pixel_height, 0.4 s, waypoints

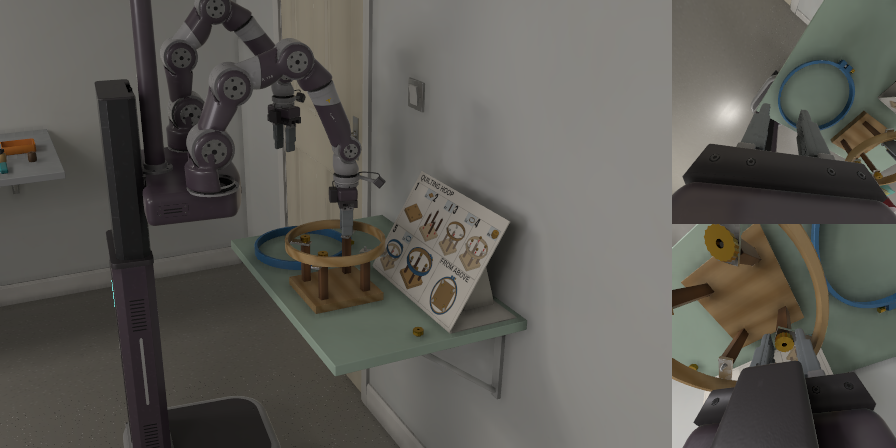R 21 820 2029, 0 100 0, -10 0 99, 33. L -159 690 2369, -1 100 -1, 73 0 -69, 39. Base. Camera 972, 0 37 93, 100 1 0

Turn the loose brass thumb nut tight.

R345227151500525500467 B500500500
